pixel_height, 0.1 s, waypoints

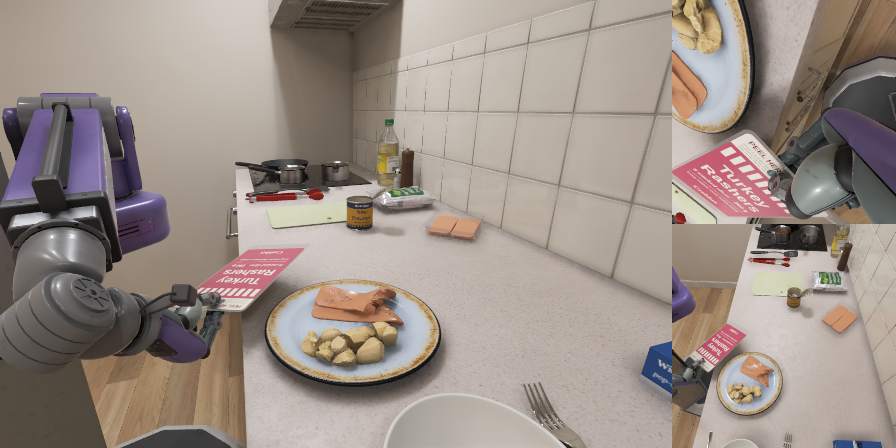R -185 278 456, 12 -1 99, 17 98 -1, 0, tips 15 41 121, 25 51 120, 7 51 123, -8 28 64, -17 31 56. Camera 324, 0 32 95, 100 1 0

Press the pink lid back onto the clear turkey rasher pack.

R227296058500500501500t505534480i494484492m497482489r500500499l500500501
